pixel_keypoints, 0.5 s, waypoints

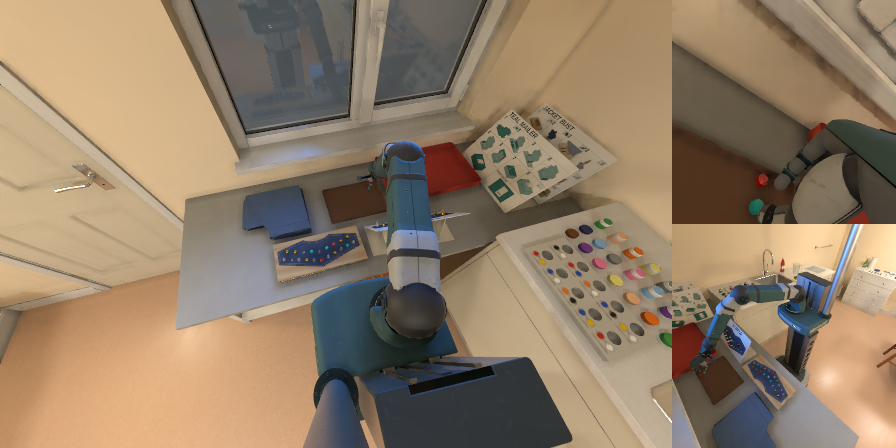R 177 -213 1150, 0 51 86, 7 -86 51, 10, tips 15 29 124, 15 64 125, 6 43 74. Base. Camera 934, 0 -51 -86

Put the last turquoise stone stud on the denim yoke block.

R536418524532444525532442518t500504499i500496499m500500497 B500500501
